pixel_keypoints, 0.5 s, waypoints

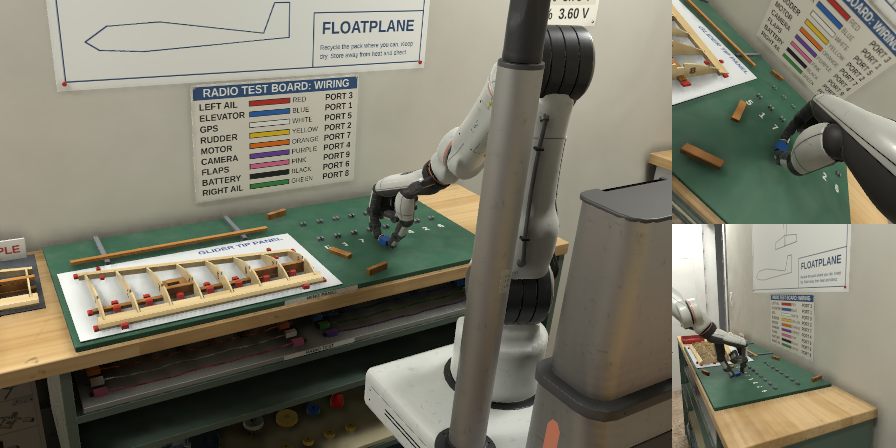R 118 31 1538, -11 86 49, -66 -43 62, 6, tips 20 54 176, 22 101 178, 9 62 96, -14 59 85, -30 58 77. Camera 669, 4 -92 -40

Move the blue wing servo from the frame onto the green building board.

R559448500556524499546514501t500495500i500505500m500500500r500500500l501499501
